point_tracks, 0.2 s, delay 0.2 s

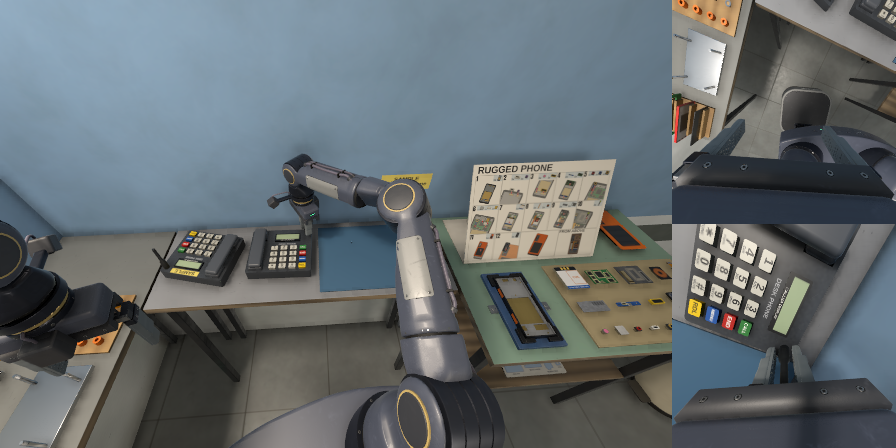R -96 13 879, 0 70 72, -52 -61 59, 23. L -333 183 396, 0 69 72, 93 -25 25, 110. Base. Camera 702, 0 -69 -72
0: (301.9, 198.8, 0.792)
1: (308.3, 231.3, 0.866)
2: (302.2, 223.1, 0.891)
10: (41.5, 310.7, 0.310)
11: (154.7, 333.2, 0.412)
12: (52.0, 366.3, 0.380)
base: (0.000, 0.000, 0.000)

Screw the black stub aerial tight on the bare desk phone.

0: (301.9, 198.7, 0.792)
1: (307.4, 229.9, 0.870)
2: (303.1, 224.2, 0.887)
10: (41.3, 310.8, 0.310)
11: (154.6, 333.3, 0.412)
12: (52.0, 366.5, 0.380)
